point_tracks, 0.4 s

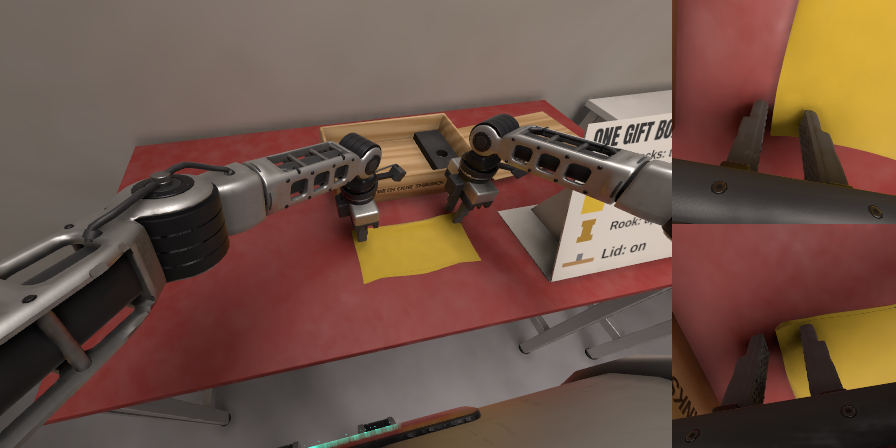R 278 -27 649, 0 61 79, 21 77 -60, 28. L 53 14 618, 8 60 80, 21 77 -60, 28. Base. Head -12 52. Camera 514, 0 -61 -79
0: (473.1, 172.8, 0.554)
1: (448.3, 203.9, 0.663)
2: (457.9, 219.2, 0.635)
10: (357.9, 192.3, 0.523)
11: (361.7, 237.6, 0.604)
12: (356.1, 220.8, 0.633)
base: (0.000, 0.000, 0.000)
head: (-0.209, 0.909)

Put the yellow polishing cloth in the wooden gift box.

0: (473.6, 159.2, 0.526)
1: (446.3, 194.3, 0.635)
2: (459.0, 209.1, 0.608)
10: (355.8, 176.6, 0.498)
11: (360.1, 226.0, 0.580)
12: (354.2, 209.1, 0.608)
